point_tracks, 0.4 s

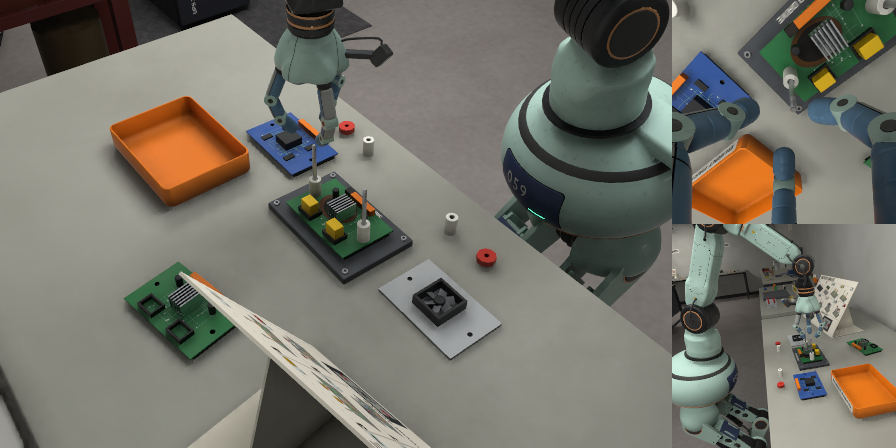R -32 -137 975, -1 71 70, -57 58 -59, 41, tips 0 -28 146, 24 14 146, -25 14 146. Base. Camera 732, 0 -71 -70
0: (310.2, 47.1, 0.890)
1: (324.6, 113.3, 0.993)
2: (298.7, 135.0, 0.957)
3: (0.000, -0.028, 0.146)
4: (0.024, 0.014, 0.146)
5: (-0.025, 0.014, 0.146)
base: (0.000, 0.000, 0.000)

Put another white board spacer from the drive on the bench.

0: (312.4, 87.6, 0.925)
1: (325.8, 147.4, 1.028)
2: (301.4, 169.9, 0.992)
3: (0.000, -0.029, 0.146)
